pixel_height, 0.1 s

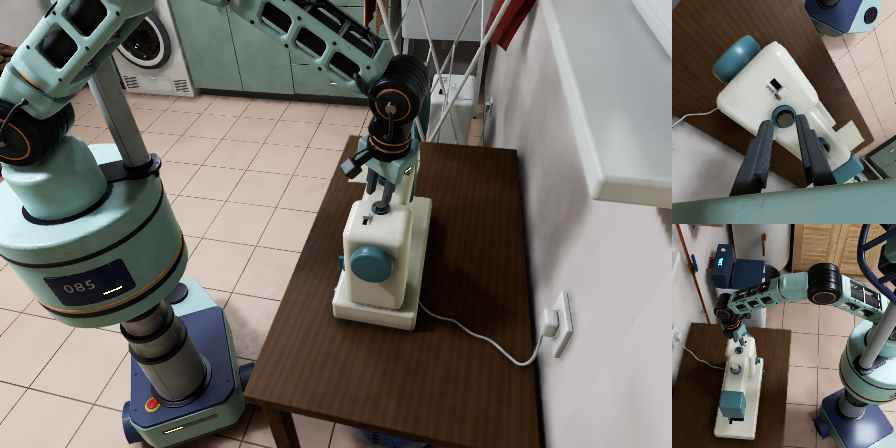R 48 523 624, -11 98 15, -72 -18 67, 24. Camera 829, -4 68 73, 100 5 0

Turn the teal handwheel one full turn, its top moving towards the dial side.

R373201316517518514540
